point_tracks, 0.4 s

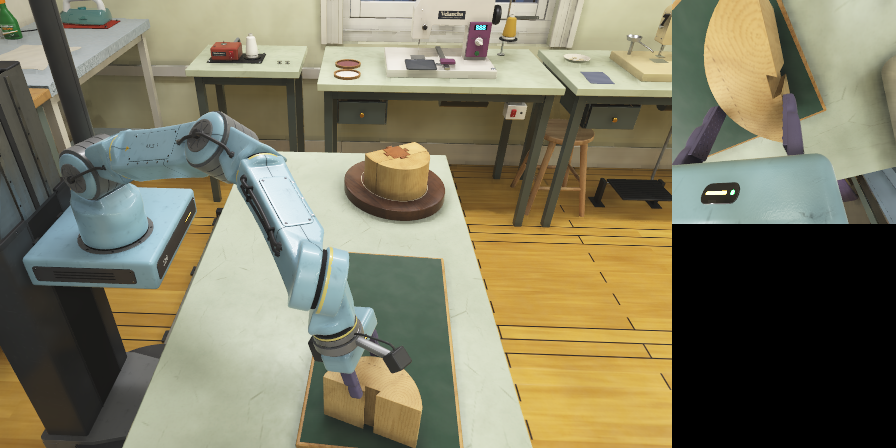R 29 234 726, 27 85 45, -39 52 -76, 72. Base. Camera 1558, 0 -82 -57
0: (332.6, 321.8, 0.672)
1: (366.5, 362.3, 0.761)
2: (343.3, 411.5, 0.691)
base: (0.000, 0.000, 0.000)

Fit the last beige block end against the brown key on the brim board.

0: (332.5, 321.9, 0.672)
1: (364.8, 365.8, 0.756)
2: (345.2, 407.5, 0.696)
